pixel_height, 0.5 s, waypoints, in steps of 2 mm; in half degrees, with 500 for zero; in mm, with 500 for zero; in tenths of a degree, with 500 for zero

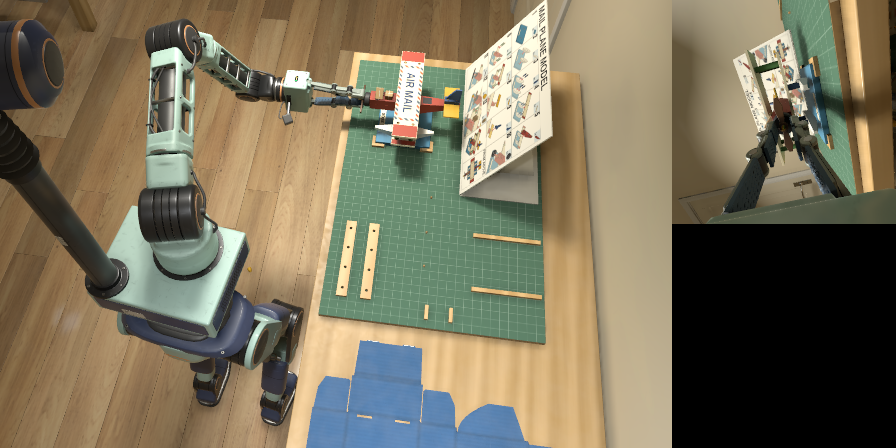R 38 1224 1078, 99 0 -15, 0 100 1, 23. Base. Camera 2176, -1 87 50, 100 1 0

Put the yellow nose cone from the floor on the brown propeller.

R345097475500500501502 B500500500
